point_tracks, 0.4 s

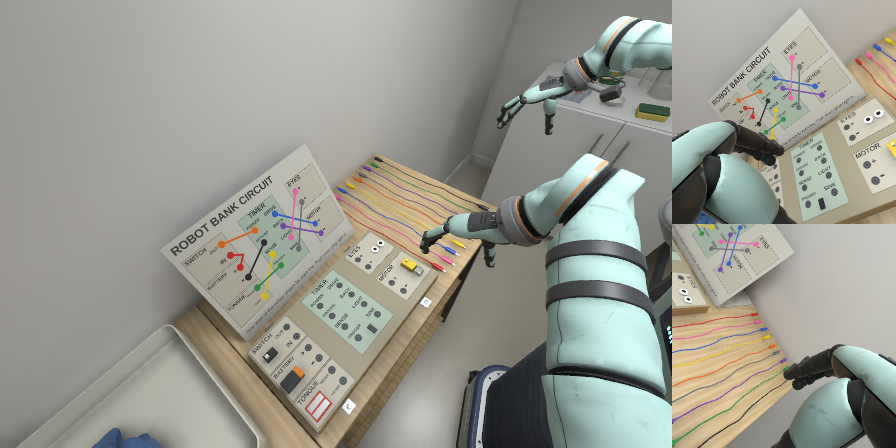R 432 -222 694, 8 63 77, -91 -26 31, 81, tips 13 -10 103, 18 89 104, 3 90 105. L 201 48 498, 8 63 77, 91 26 -31, 81, tips 13 10 103, 18 -89 104, 3 -90 105. Base. Camera 1568, -9 -64 -77
0: (547.4, 73.1, 0.601)
1: (548.3, 129.8, 0.678)
2: (499.7, 122.7, 0.709)
3: (0.013, -0.010, 0.103)
4: (0.018, 0.089, 0.104)
5: (0.003, 0.090, 0.105)
10: (477.4, 202.1, 0.406)
11: (489.9, 261.4, 0.482)
12: (426.3, 243.6, 0.514)
13: (0.013, 0.010, 0.103)
14: (0.018, -0.089, 0.104)
15: (0.003, -0.090, 0.105)
base: (0.000, 0.000, 0.000)

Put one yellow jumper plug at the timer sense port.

0: (540.3, 74.5, 0.608)
1: (542.6, 130.4, 0.684)
2: (494.5, 123.7, 0.716)
10: (467.9, 201.7, 0.413)
11: (482.5, 260.3, 0.488)
12: (420.1, 243.1, 0.521)
base: (0.091, -0.010, -0.188)
